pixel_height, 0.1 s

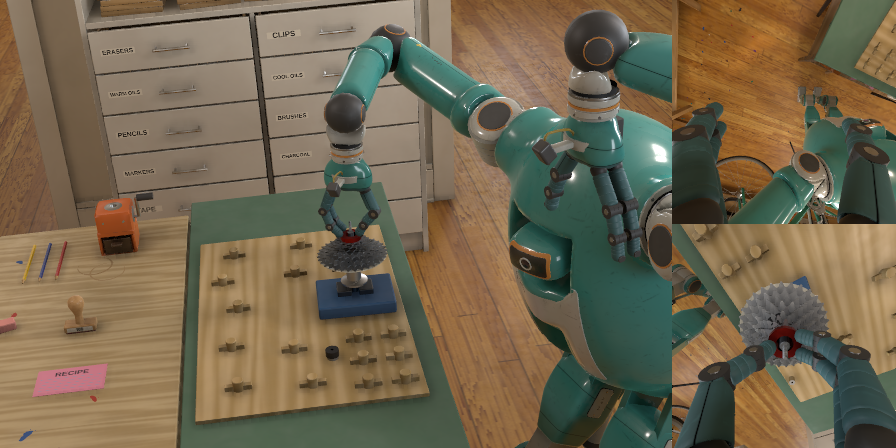R -39 917 1697, -2 100 0, -95 -2 31, 20, tips 0 -17 144, 12 20 146, -12 20 146. L 269 622 1127, 0 100 0, -42 0 91, 126, tips 0 75 145, 12 -74 147, -12 -74 147. Base. Camera 1092, -3 47 88, 100 7 0

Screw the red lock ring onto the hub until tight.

R350228175500501500505t500492501i500506500m500505500 L586222470 B500500500
